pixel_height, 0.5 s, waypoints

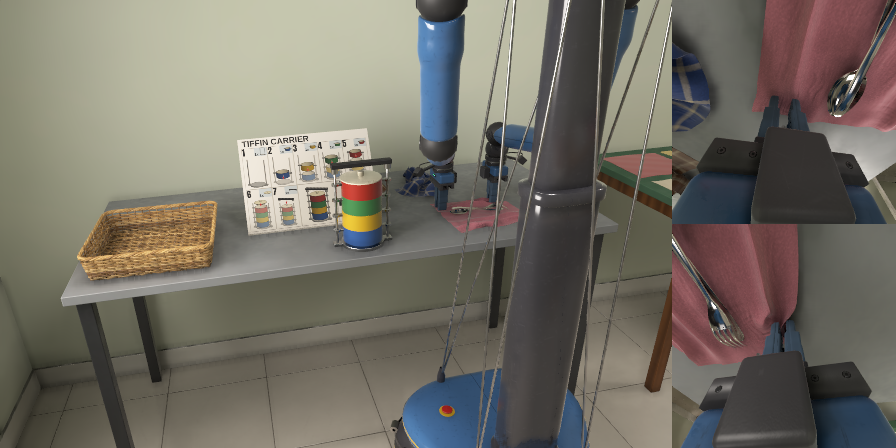R 503 700 1694, 0 100 0, -20 0 98, 8. L 320 701 1653, 0 100 1, 20 1 -98, 17. Base. Camera 715, -2 42 91, 100 4 0

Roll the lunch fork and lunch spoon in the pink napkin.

R491197015500500500492 L440205012500500500492 B500500500
